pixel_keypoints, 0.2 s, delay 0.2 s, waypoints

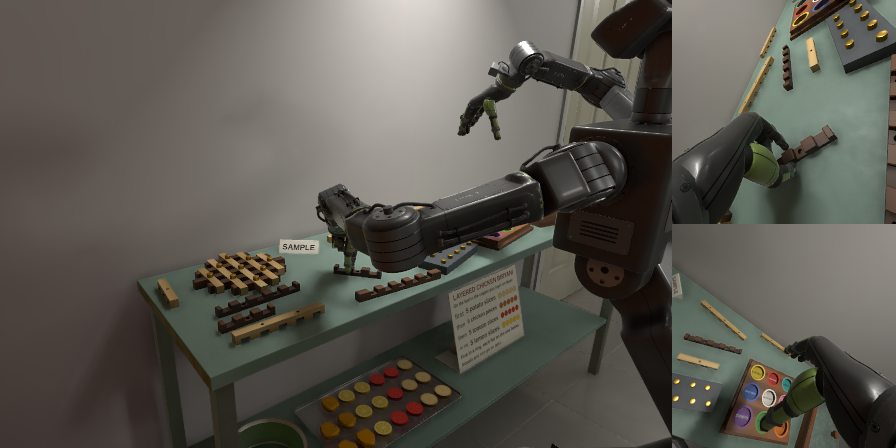R 399 -252 1235, 0 95 33, -60 -26 76, 96, tips 15 -12 123, 21 106 124, 4 106 125, -13 107 122, -28 104 102. L 36 104 1125, -1 94 33, -25 31 -92, 11, tips 14 -28 124, 16 -64 125, 7 -45 63, -10 -43 56, -22 -42 50. Base. Camera 484, 0 -95 -32

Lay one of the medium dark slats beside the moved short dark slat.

R645297501659367500624361500t500500500 L514493500512564497515555503t500500500i499498500m500501507r500502506l501502505 B500500500
